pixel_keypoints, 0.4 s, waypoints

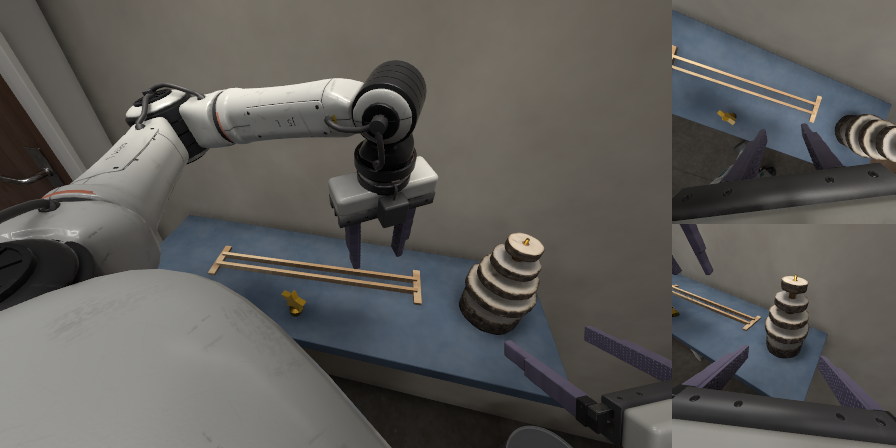R 329 181 435, -15 -13 98, 98 -11 14, 128. L 67 48 479, 6 64 77, 95 -26 15, 63. Base. Head 49 40. Camera 516, 0 -77 -64

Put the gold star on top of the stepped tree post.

R796754551 L494478552514538552475573506 B500500500
